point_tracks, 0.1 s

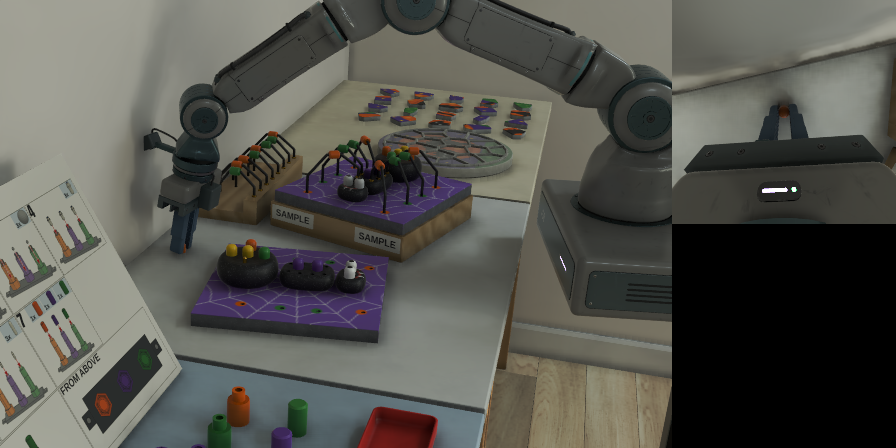R -246 29 1549, -21 89 41, 37 -32 87, 15. Base. Camera 1419, 5 -93 -36
0: (191.9, 173.1, 1.499)
1: (174.8, 245.1, 1.534)
2: (186.0, 237.9, 1.564)
base: (0.000, 0.000, 0.000)

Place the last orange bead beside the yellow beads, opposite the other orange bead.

0: (194.0, 161.4, 1.487)
1: (179.1, 232.6, 1.528)
2: (185.8, 228.6, 1.545)
